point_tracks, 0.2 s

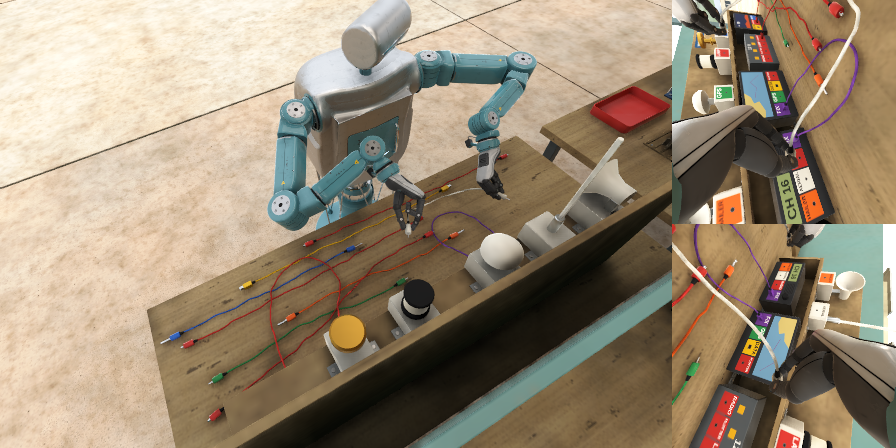R 194 3 938, -4 100 6, 99 5 -11, 2, tips 16 35 124, 16 59 126, 6 45 63. L 506 -96 1083, 64 70 31, 56 -71 44, 2, tips 15 -36 125, 15 -60 126, 6 -46 63. Base. Camera 995, -7 -58 -81
0: (409.6, 179.4, 0.931)
1: (403.2, 224.1, 0.939)
2: (411.4, 224.5, 0.937)
3: (0.016, 0.035, 0.124)
4: (0.016, 0.059, 0.126)
5: (0.006, 0.045, 0.063)
10: (478.1, 162.9, 1.046)
11: (499.3, 189.7, 1.087)
12: (496.9, 194.3, 1.078)
13: (0.015, -0.036, 0.125)
14: (0.015, -0.060, 0.126)
15: (0.006, -0.046, 0.063)
base: (0.000, 0.000, 0.000)

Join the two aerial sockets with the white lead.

0: (422.7, 170.0, 0.930)
1: (420.8, 215.2, 0.937)
2: (428.3, 214.8, 0.936)
3: (0.018, 0.051, 0.119)
4: (0.019, 0.043, 0.119)
10: (483.6, 162.7, 1.054)
11: (502.3, 191.6, 1.095)
12: (499.5, 195.6, 1.087)
13: (0.016, -0.055, 0.118)
14: (0.019, -0.040, 0.119)
15: (0.006, -0.046, 0.062)
